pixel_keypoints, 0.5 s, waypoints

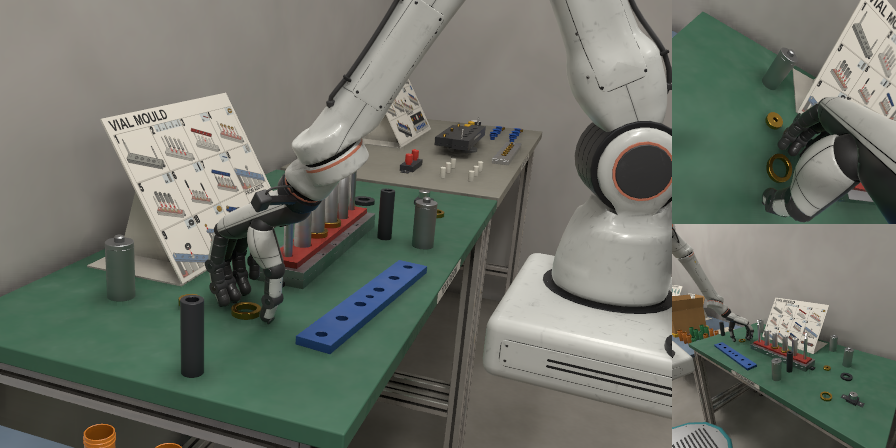R -136 118 1128, -5 95 30, -76 -23 61, 65, tips 21 23 177, 30 110 178, 6 110 178, -17 111 173, -39 114 155. Base. Camera 480, 5 -95 -30

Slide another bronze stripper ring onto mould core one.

R412503500424622506397605493t501518499i502489499m499491498r500500500l500500500
